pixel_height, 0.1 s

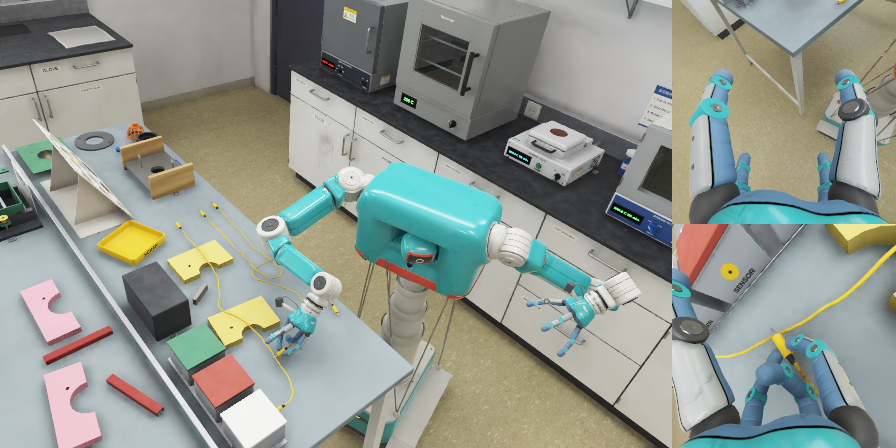R -49 1182 928, -51 69 -52, 48 72 49, 67, tips 0 -98 105, 11 0 125, 0 -17 79, -11 0 124. L 649 1026 921, -77 62 -13, -46 -40 79, 126, tips 0 73 123, 73 0 123, 0 -73 123, -73 0 123. Base. Camera 1214, 5 61 79, 100 -8 0

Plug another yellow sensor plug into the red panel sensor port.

R269347031500507500500i495500498m500500500r503500499 L545327189 B500500500
